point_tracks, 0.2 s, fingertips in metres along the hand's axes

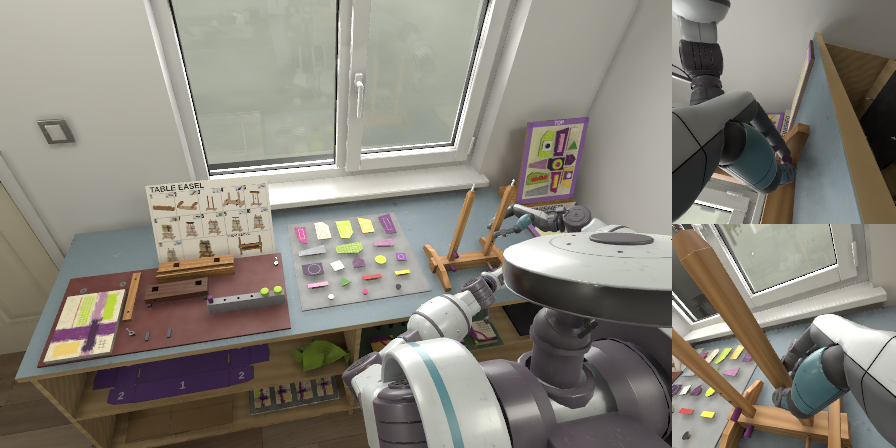R 563 22 1416, -81 52 25, -20 -66 73, 14, tips 21 41 153, 30 75 154, 6 76 154. L 570 174 1440, 10 -6 99, -90 41 12, 1, tips 22 -42 153, 24 -72 155, 9 -55 79. Base. Camera 1112, 2 -75 -67
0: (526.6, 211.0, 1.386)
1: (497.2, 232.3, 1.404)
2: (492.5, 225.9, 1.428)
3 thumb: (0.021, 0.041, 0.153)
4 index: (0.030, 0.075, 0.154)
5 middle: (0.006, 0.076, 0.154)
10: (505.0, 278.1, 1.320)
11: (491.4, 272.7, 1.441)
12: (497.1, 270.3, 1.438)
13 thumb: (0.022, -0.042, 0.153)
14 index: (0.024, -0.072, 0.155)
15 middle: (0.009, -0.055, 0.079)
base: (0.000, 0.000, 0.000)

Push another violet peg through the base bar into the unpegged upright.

0: (526.4, 211.3, 1.387)
1: (496.1, 231.4, 1.410)
2: (493.3, 227.6, 1.425)
3 thumb: (0.023, 0.069, 0.142)
4 index: (0.030, 0.056, 0.147)
5 middle: (0.006, 0.066, 0.150)
10: (504.5, 277.1, 1.324)
11: (491.2, 271.7, 1.444)
12: (496.6, 269.5, 1.441)
13 thumb: (0.024, -0.055, 0.149)
14 index: (0.026, -0.060, 0.150)
